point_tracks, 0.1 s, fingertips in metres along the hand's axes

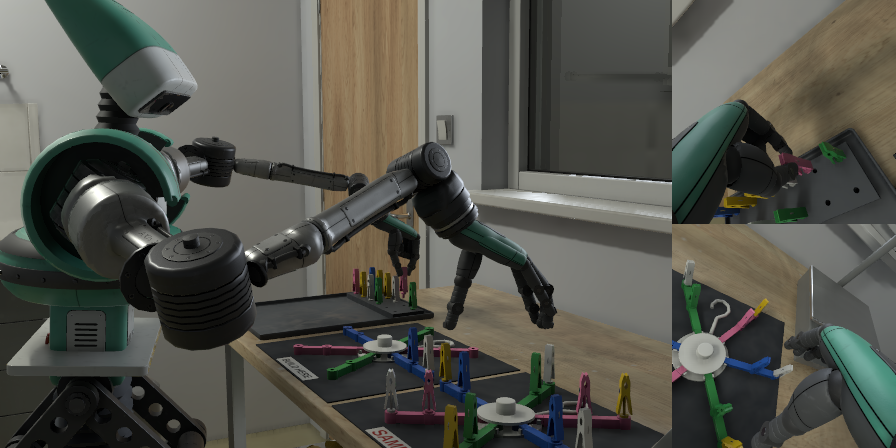R 205 122 1019, 2 99 13, 99 -3 14, 96, tips 15 -12 123, 21 106 124, 4 106 125, -13 107 122, -28 104 102. L 156 107 1820, 2 99 13, -91 7 -41, 0, tips 15 -37 124, 16 -58 125, 7 -44 64, -10 -41 57, -22 -41 52. Base. Camera 441, -2 -99 -13
0: (494.9, 225.1, 1.004)
1: (450.3, 319.7, 1.011)
2: (536.9, 315.3, 1.027)
3 thumb: (0.015, -0.012, 0.123)
4 index: (0.021, 0.106, 0.124)
5 middle: (0.004, 0.106, 0.125)
6 ring: (-0.013, 0.107, 0.122)
7 little: (-0.028, 0.104, 0.102)
10: (402.4, 217.5, 1.805)
11: (399.1, 269.7, 1.816)
12: (406.7, 268.9, 1.824)
13 thumb: (0.015, -0.037, 0.124)
14 index: (0.016, -0.058, 0.125)
15 middle: (0.007, -0.044, 0.064)
16 ring: (-0.010, -0.041, 0.057)
17 little: (-0.022, -0.041, 0.052)
base: (0.000, 0.000, 0.000)

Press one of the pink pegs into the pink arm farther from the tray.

0: (494.7, 225.0, 1.004)
1: (450.0, 319.7, 1.011)
2: (536.7, 315.2, 1.027)
10: (402.9, 198.8, 1.793)
11: (399.6, 251.4, 1.804)
12: (407.3, 250.7, 1.812)
13 thumb: (0.019, -0.066, 0.110)
14 index: (0.021, -0.030, 0.112)
15 middle: (0.007, -0.045, 0.063)
16 ring: (-0.011, -0.042, 0.056)
17 little: (-0.021, -0.041, 0.052)
